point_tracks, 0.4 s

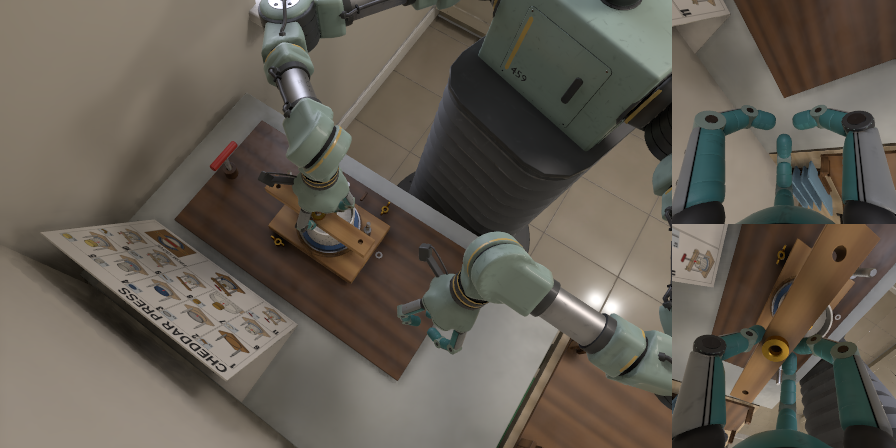R -27 -25 879, -1 35 94, 58 -76 29, 29, tips 0 -32 147, 10 14 141, -10 14 141. L 155 175 820, -26 50 83, 50 -66 56, 22, tips 0 19 132, 16 -9 132, -16 -9 132. Base. Camera 1031, 0 -35 -94
0: (319.4, 181.5, 0.767)
1: (313.1, 219.3, 0.872)
2: (328.4, 199.8, 0.886)
3: (0.000, -0.032, 0.147)
4: (0.010, 0.014, 0.141)
5: (-0.010, 0.014, 0.141)
10: (456.2, 298.1, 0.721)
11: (428.1, 313.8, 0.832)
12: (418.6, 332.5, 0.808)
13: (0.000, 0.019, 0.132)
14: (0.016, -0.009, 0.132)
15: (-0.016, -0.009, 0.132)
base: (0.000, 0.000, 0.000)

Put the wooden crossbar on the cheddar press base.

0: (328.5, 155.1, 0.772)
1: (324.0, 192.4, 0.880)
2: (334.5, 179.1, 0.890)
3: (0.000, -0.010, 0.138)
4: (0.003, 0.002, 0.135)
5: (-0.004, 0.002, 0.136)
10: (456.1, 297.9, 0.721)
11: (428.1, 313.6, 0.832)
12: (418.5, 332.4, 0.808)
14: (0.017, -0.009, 0.132)
15: (-0.017, -0.009, 0.132)
